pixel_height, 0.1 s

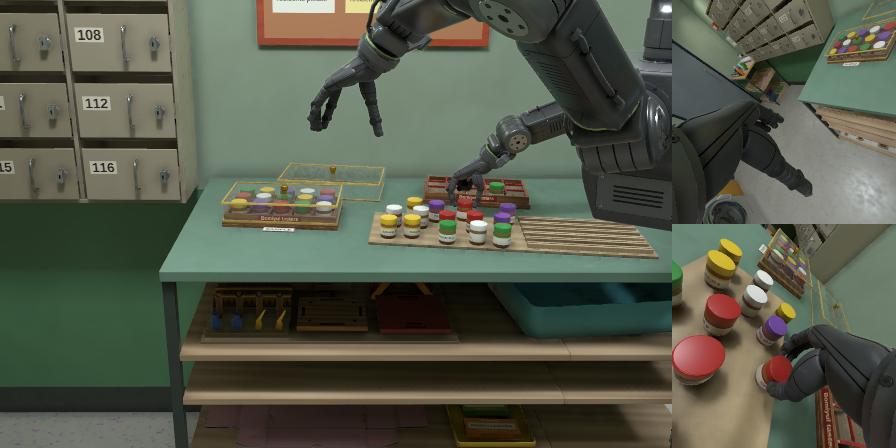R 316 530 1633, 0 100 1, -93 -1 38, 33, tips 12 16 104, 20 61 105, 5 62 105, -8 34 55, -18 33 49. L 23 231 1091, 0 100 0, 87 0 -50, 81, tips 13 10 103, 18 -89 104, 3 -90 105, -11 -90 102, -24 -88 86. Base. Camera 581, 0 34 94, 100 -1 0

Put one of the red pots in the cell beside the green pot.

R464196066500500500484t501513498i499494499m500494499r500500497l501500498 L349126349
